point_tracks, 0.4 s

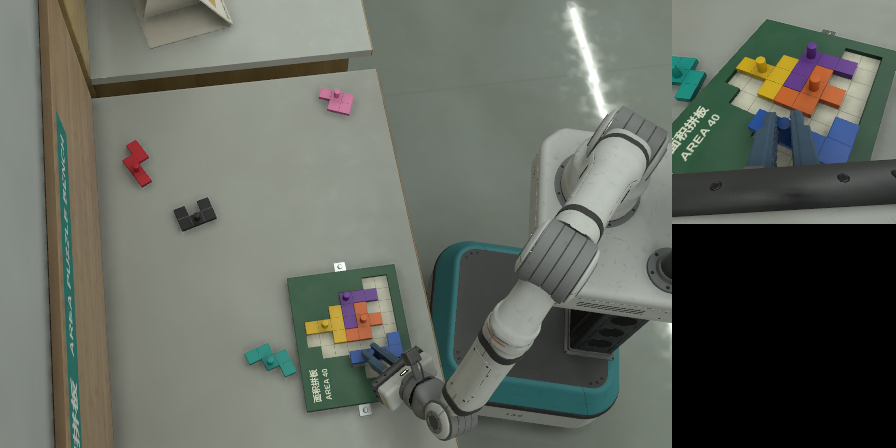R 67 240 1687, -56 -36 75, 77 -56 31, 11. Base. Camera 1676, 6 -42 -91
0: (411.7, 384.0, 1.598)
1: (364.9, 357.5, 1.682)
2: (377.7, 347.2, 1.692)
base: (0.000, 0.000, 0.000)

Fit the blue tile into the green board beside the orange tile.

0: (411.7, 384.7, 1.599)
1: (365.8, 357.6, 1.685)
2: (376.9, 348.6, 1.693)
